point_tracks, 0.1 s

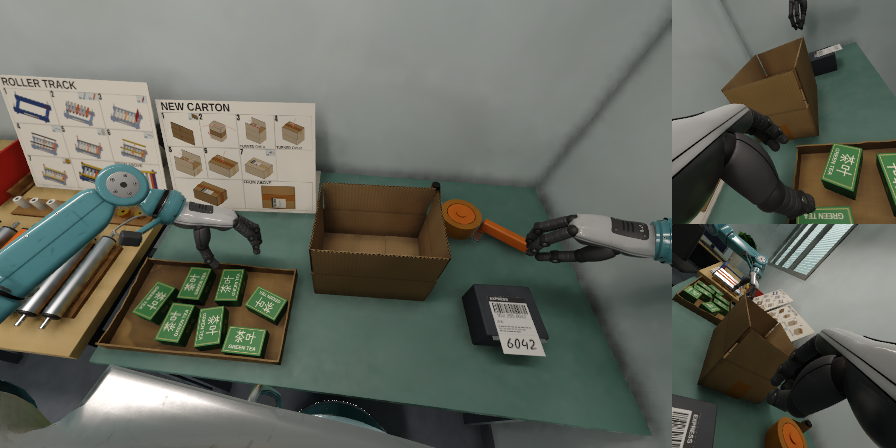R 365 51 489, -37 39 84, -79 -61 -6, 6, tips 15 37 124, 21 57 126, 4 58 125. L -208 64 562, 19 79 58, -91 37 -20, 70, tips 15 -4 124, 21 -89 126, 4 -89 125. Base. Head 12 52. Camera 624, 0 -62 -79
0: (621.6, 225.5, 0.387)
1: (543.0, 255.5, 0.489)
2: (532.4, 246.9, 0.488)
3: (0.015, 0.037, 0.124)
4: (0.021, 0.057, 0.126)
5: (0.004, 0.058, 0.125)
10: (207.4, 206.0, 0.493)
11: (212.7, 262.8, 0.553)
12: (255.4, 245.8, 0.571)
13: (0.015, -0.004, 0.124)
14: (0.021, -0.089, 0.126)
15: (0.004, -0.089, 0.125)
base: (0.000, 0.000, 0.000)
head: (0.210, 0.908)

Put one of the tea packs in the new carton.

0: (621.5, 225.5, 0.387)
1: (543.0, 255.5, 0.489)
2: (532.4, 246.9, 0.488)
3: (0.015, 0.036, 0.124)
4: (0.021, 0.058, 0.125)
10: (202.4, 224.2, 0.484)
11: (205.9, 267.5, 0.568)
12: (248.9, 257.9, 0.575)
14: (0.021, -0.090, 0.126)
15: (0.004, -0.090, 0.125)
head: (0.208, 0.907)
